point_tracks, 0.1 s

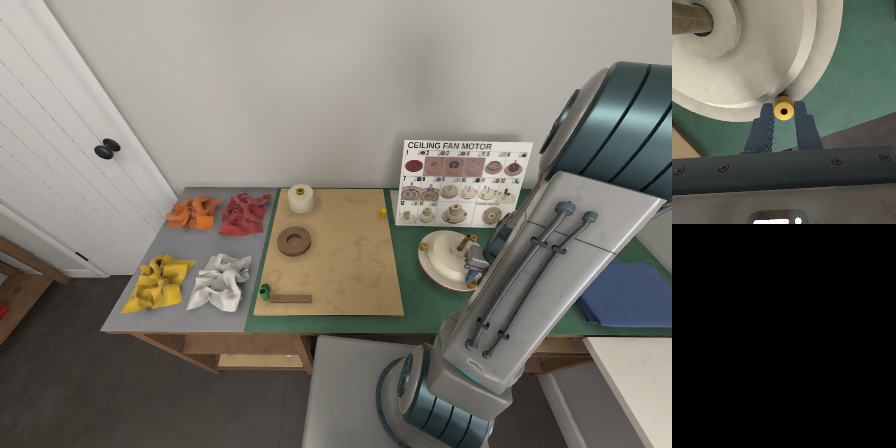R 384 157 685, 0 64 77, 94 26 -22, 20. Base. Camera 716, 0 -64 -77
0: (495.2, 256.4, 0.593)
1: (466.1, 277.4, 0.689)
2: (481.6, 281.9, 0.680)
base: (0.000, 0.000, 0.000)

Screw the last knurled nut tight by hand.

0: (495.0, 256.6, 0.593)
1: (463.3, 276.8, 0.691)
2: (484.1, 282.8, 0.680)
